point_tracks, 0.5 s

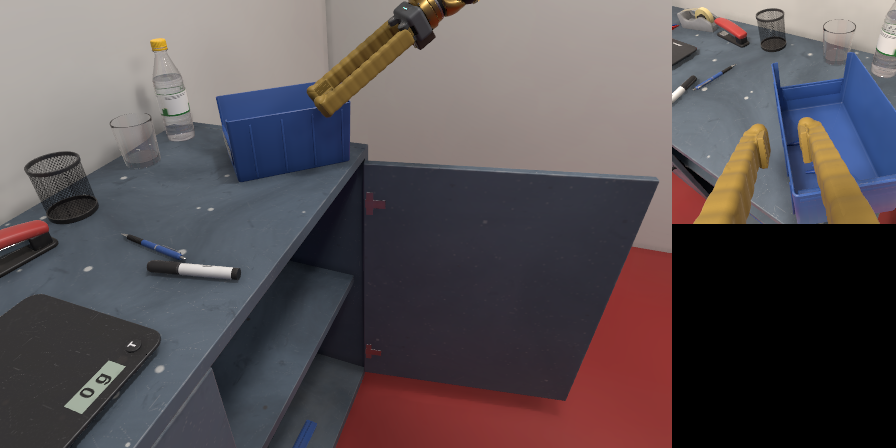R -22 -231 814, -77 62 17, -29 -57 77, 34. Camera 1213, -4 -82 -57
0: (374.6, 52.0, 0.793)
1: (327.1, 102.0, 0.793)
2: (319.3, 91.7, 0.835)

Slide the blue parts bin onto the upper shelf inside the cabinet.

0: (348.3, 76.5, 0.800)
1: (298.8, 122.1, 0.813)
2: (296.5, 117.8, 0.829)
